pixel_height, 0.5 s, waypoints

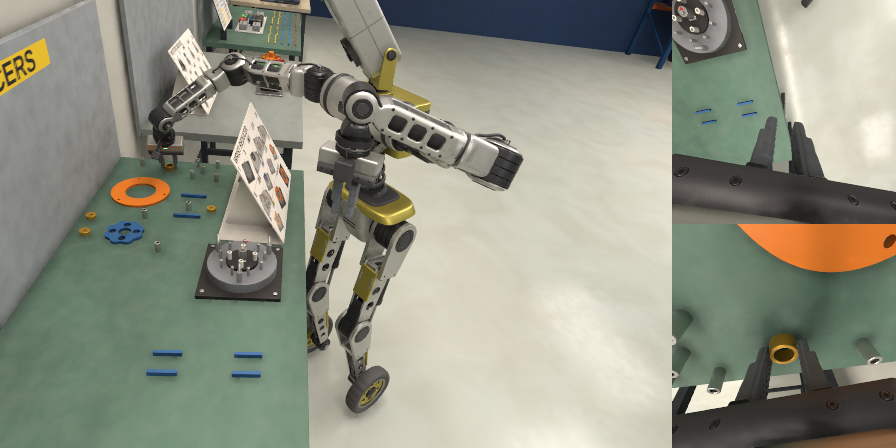R -490 802 1433, -6 94 34, -98 0 -19, 31. L 70 472 742, -2 100 -5, 93 0 -36, 18. Base. Camera 824, 7 56 82, 99 -12 0

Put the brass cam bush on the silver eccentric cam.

R166155067500499500470 B500500500
